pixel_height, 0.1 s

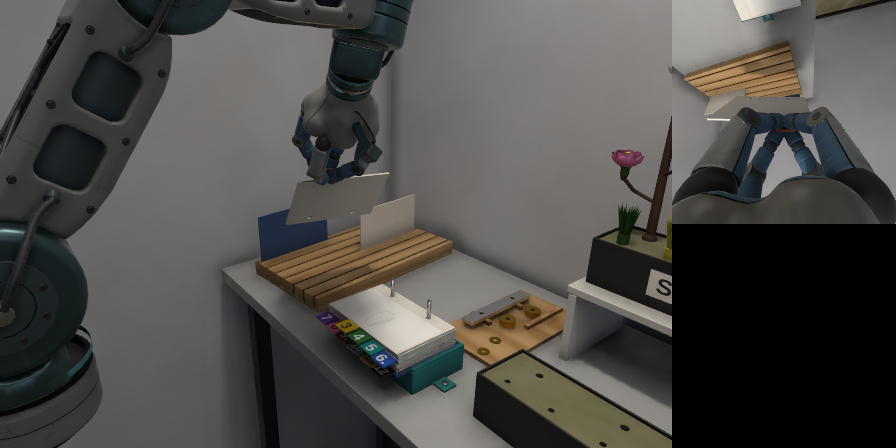R -21 213 764, -21 84 50, -88 -39 27, 2, tips 0 -10 157, 10 0 157, 0 11 156, -11 0 157. Base. Camera 471, -1 37 93, 100 2 0

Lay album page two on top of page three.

R324170259500500500498t500523486i469500477m500470478r532500476 B455500500
